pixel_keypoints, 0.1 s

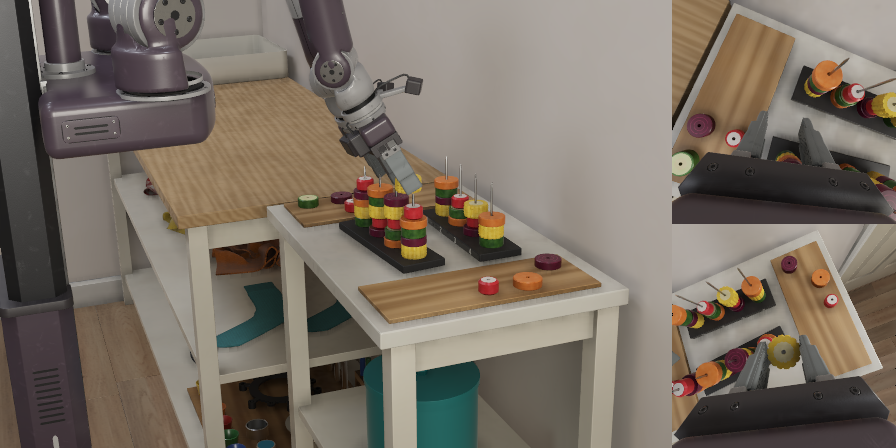R 116 -72 1644, 53 78 33, 12 32 -94, 43. L 99 -97 1911, 47 72 51, 49 26 -83, 44. Base. Camera 638, -4 -94 -33

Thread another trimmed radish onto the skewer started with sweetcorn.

R545325526576406527586419531 L502353516540430518520420516 B500500500
